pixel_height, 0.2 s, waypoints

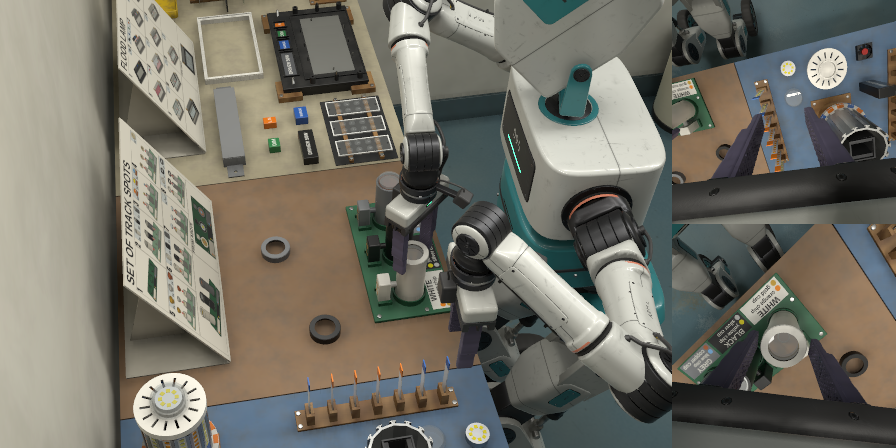R 140 1293 1109, 0 100 0, -64 0 -77, 70. L 189 1155 812, 0 100 0, 9 0 -100, 57. Base. Camera 1422, 0 74 68, 100 0 0

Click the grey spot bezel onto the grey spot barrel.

R412251135 L460341267
